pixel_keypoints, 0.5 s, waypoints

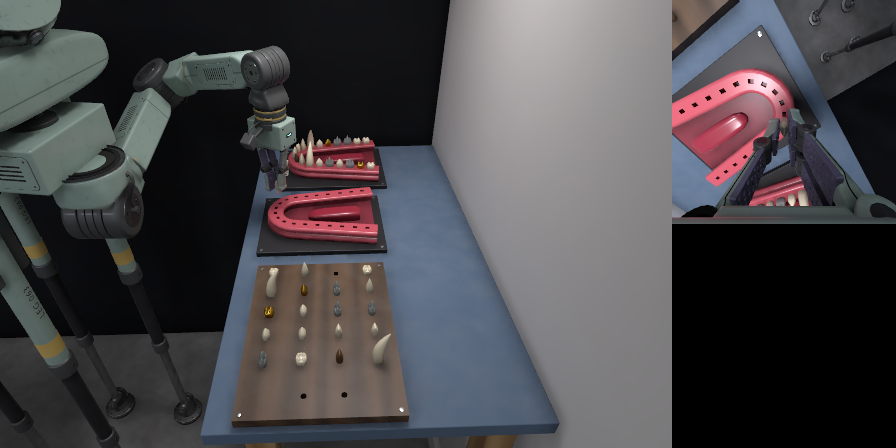R -129 -94 964, 1 80 60, -86 -30 42, 10. Camera 584, -1 -80 -59

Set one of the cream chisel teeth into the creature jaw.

R437377518445451518439447514
